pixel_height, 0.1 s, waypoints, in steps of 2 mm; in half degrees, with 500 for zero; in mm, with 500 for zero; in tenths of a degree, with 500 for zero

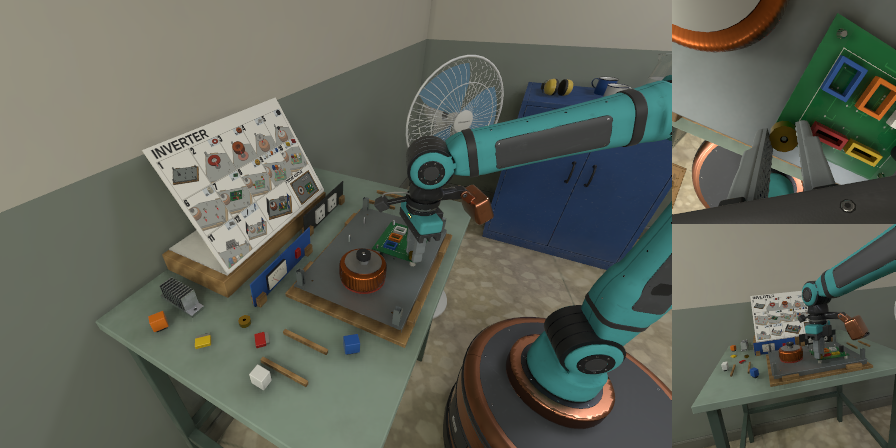R 174 498 586, 0 100 0, -21 0 98, 22. Base. Camera 1385, -1 58 82, 100 1 0

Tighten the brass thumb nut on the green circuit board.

R413251444500509500493 B500501500
